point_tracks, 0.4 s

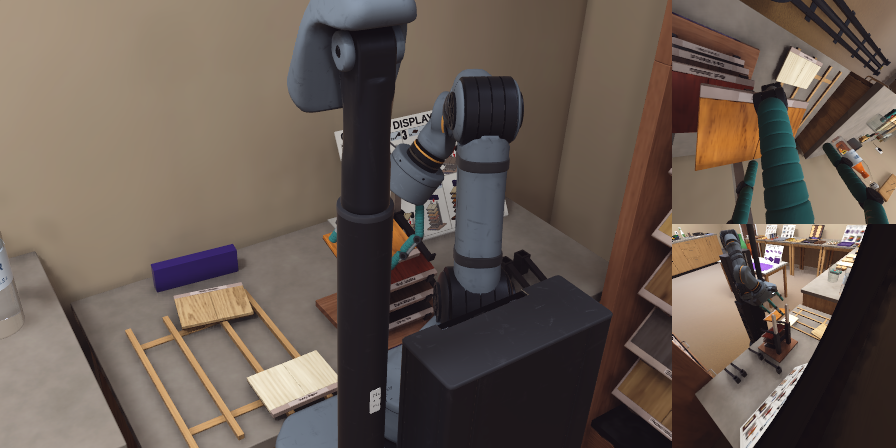R 42 34 1420, -54 72 44, 8 56 -82, 127. Base. Camera 1037, 0 -85 -53
0: (395.0, 193.6, 1.367)
1: (353.8, 219.5, 1.480)
2: (362.2, 265.9, 1.359)
base: (0.000, 0.000, 0.000)

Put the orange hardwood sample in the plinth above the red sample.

0: (421.2, 185.2, 1.407)
1: (378.2, 208.6, 1.519)
2: (387.9, 254.0, 1.406)
